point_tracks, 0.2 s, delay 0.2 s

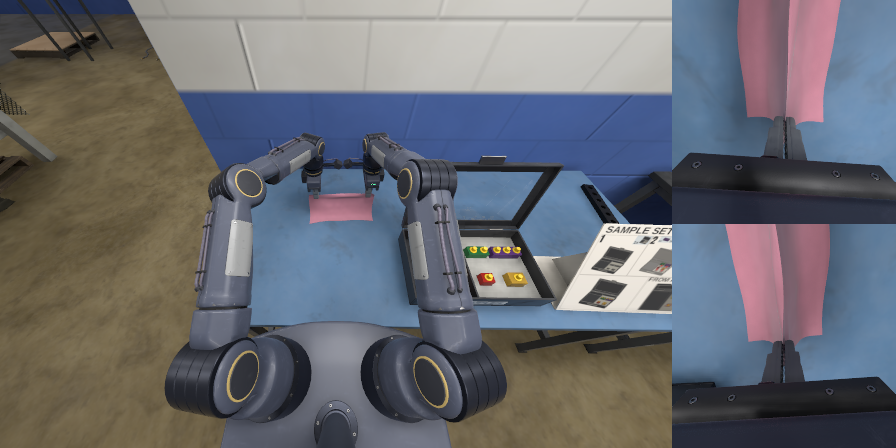R 127 -121 887, 0 58 82, -2 -82 58, 2. L -78 -115 886, 0 58 81, 3 81 -58, 2. Base. Head 0 54. Camera 743, 0 -58 -81
0: (370.9, 169.0, 0.789)
1: (367.3, 194.6, 0.880)
2: (366.7, 190.5, 0.893)
10: (312.8, 170.4, 0.788)
11: (315.1, 195.9, 0.879)
12: (315.3, 191.8, 0.892)
base: (0.000, 0.000, 0.000)
head: (0.000, 0.949)

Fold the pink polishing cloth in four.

0: (370.1, 161.2, 0.757)
1: (366.5, 188.4, 0.849)
2: (365.9, 184.6, 0.861)
10: (310.1, 162.6, 0.756)
11: (312.8, 189.8, 0.847)
12: (312.9, 186.0, 0.859)
head: (-0.002, 0.948)
